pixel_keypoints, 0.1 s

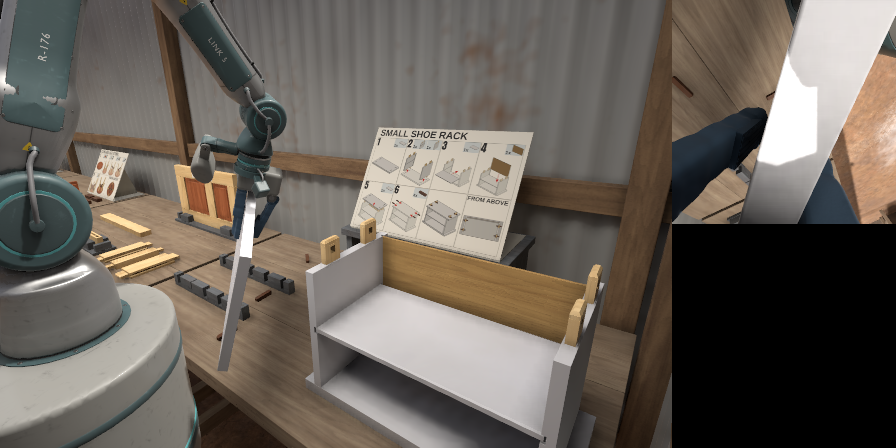R -202 15 822, -27 87 42, -95 -17 -25, 18. Base. Camera 1361, -5 -94 -33

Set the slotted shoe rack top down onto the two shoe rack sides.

R436422473426500480417496488 B500500500
